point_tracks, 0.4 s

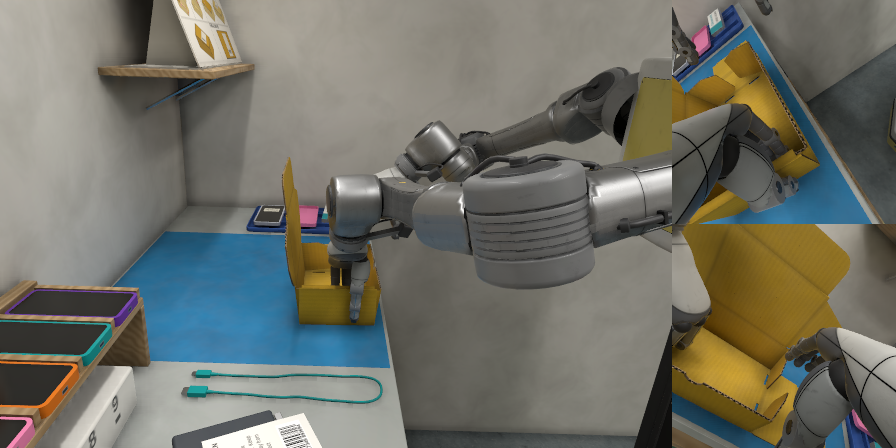R 61 16 1021, -16 93 34, -99 -16 -3, 104, tips 8 -16 130, 25 118 132, 7 119 132, -12 119 128. L 31 159 863, -2 100 8, 7 8 -99, 5, tips 16 -37 133, 24 -58 133, 6 -60 133, -11 -60 130. Base. Camera 1316, 3 -94 -34
0: (374.3, 176.2, 0.981)
1: (392.2, 235.0, 1.023)
2: (335.0, 225.7, 1.020)
3: (0.008, -0.016, 0.130)
4: (0.025, 0.118, 0.132)
5: (0.007, 0.119, 0.132)
6: (-0.012, 0.119, 0.128)
10: (353.7, 244.8, 0.854)
11: (353.0, 313.0, 0.851)
12: (351.6, 309.3, 0.876)
13: (0.016, -0.037, 0.133)
14: (0.024, -0.058, 0.133)
15: (0.006, -0.060, 0.133)
16: (-0.011, -0.060, 0.130)
base: (0.000, 0.000, 0.000)

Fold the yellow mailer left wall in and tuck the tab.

0: (362.5, 177.8, 0.978)
1: (381.0, 236.5, 1.021)
2: (323.6, 227.4, 1.017)
3: (0.008, -0.019, 0.128)
4: (0.025, 0.121, 0.130)
5: (0.007, 0.121, 0.130)
6: (-0.012, 0.122, 0.127)
10: (353.3, 250.1, 0.856)
11: (352.8, 317.8, 0.855)
12: (351.7, 314.8, 0.874)
13: (0.019, -0.064, 0.122)
14: (0.023, -0.049, 0.130)
15: (0.007, -0.057, 0.132)
16: (-0.011, -0.058, 0.130)
